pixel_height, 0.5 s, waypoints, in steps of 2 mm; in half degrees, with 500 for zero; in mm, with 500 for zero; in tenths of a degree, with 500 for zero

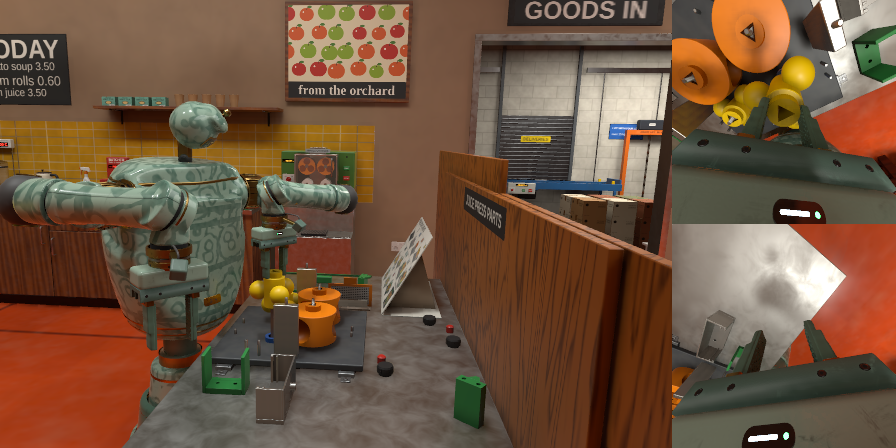R -261 318 745, -1 100 -1, -76 -1 -65, 54. L -155 341 1224, 0 100 0, -75 0 -66, 41. Base. Camera 1418, 0 17 99, 100 -2 0

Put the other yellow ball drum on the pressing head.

R171335550 L274283522500500500490 B500500500
